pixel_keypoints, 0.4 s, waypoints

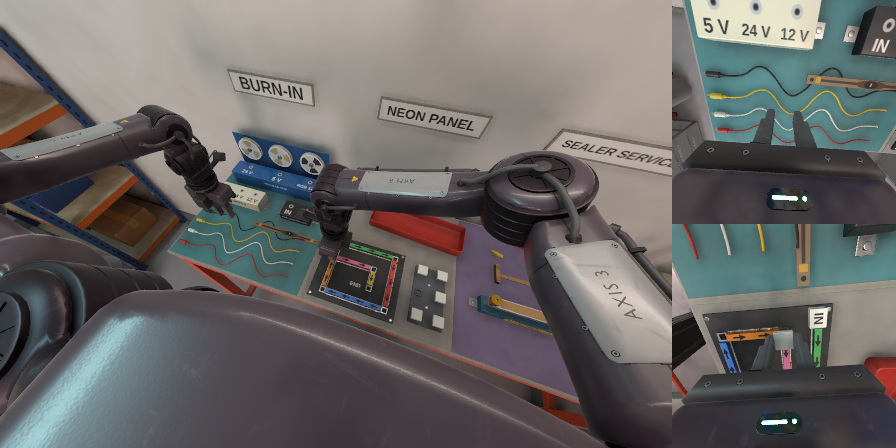R -5 82 665, 0 54 84, 32 -79 51, 27. L -334 -34 678, 0 54 84, 95 27 -17, 26. Base. Camera 1475, 0 -54 -84

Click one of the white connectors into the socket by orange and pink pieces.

R498512509496550512500534504 L370442500 B500500500
